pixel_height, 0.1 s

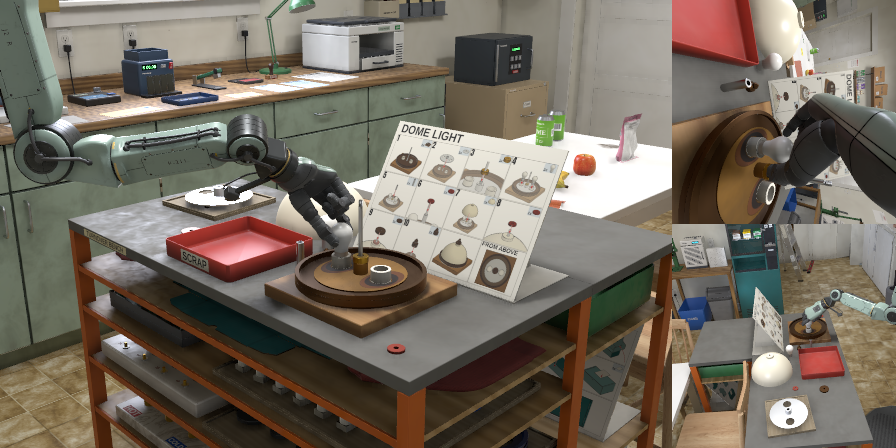R 1 491 1433, 57 79 -21, 34 0 94, 37, tips 20 17 149, 20 95 150, 8 52 89, -13 48 80. Base. Camera 606, 0 31 95, 100 1 0

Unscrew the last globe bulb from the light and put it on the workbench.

R338230117500522499500t500500500i500500500m500500500r500500500 B500500500
